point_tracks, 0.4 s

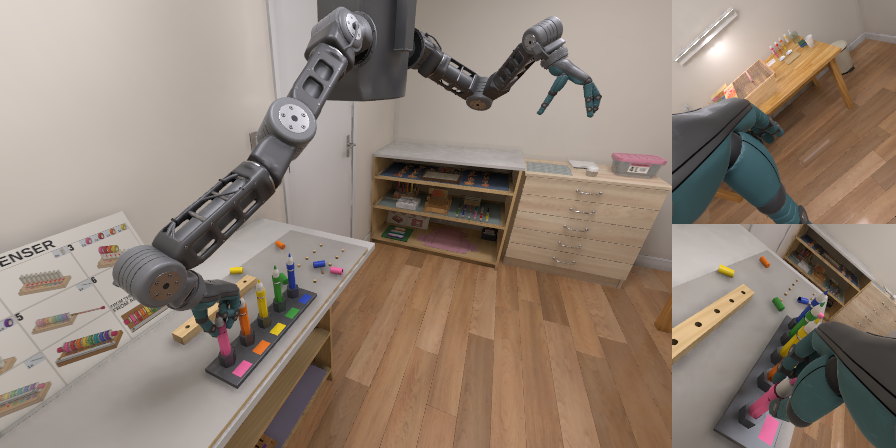R -233 205 609, 1 90 43, 41 -40 82, 14, tips 15 33 124, 24 63 125, 6 61 125, -10 43 55. L 656 -322 866, 1 90 43, -81 -24 53, 96, tips 15 12 123, 21 -106 124, 4 -106 125, -13 -107 122. Base. Camera 570, -1 -90 -43
0: (207.4, 275.7, 0.557)
1: (212.9, 330.8, 0.595)
2: (225.0, 319.5, 0.623)
3: (0.015, 0.033, 0.124)
4: (0.024, 0.063, 0.125)
5: (0.006, 0.061, 0.125)
6: (-0.010, 0.043, 0.055)
10: (578.1, 63.3, 0.814)
11: (540.3, 109.7, 0.896)
12: (589.6, 111.6, 0.835)
13: (0.015, 0.012, 0.123)
14: (0.021, -0.106, 0.124)
15: (0.004, -0.106, 0.125)
16: (-0.013, -0.107, 0.122)
base: (0.000, 0.000, 0.000)

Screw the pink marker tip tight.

0: (207.3, 275.7, 0.557)
1: (215.6, 328.7, 0.600)
2: (222.8, 321.9, 0.616)
3: (0.017, 0.043, 0.121)
4: (0.023, 0.057, 0.123)
5: (0.006, 0.057, 0.124)
10: (578.1, 63.2, 0.814)
11: (540.3, 109.7, 0.896)
12: (589.6, 111.6, 0.835)
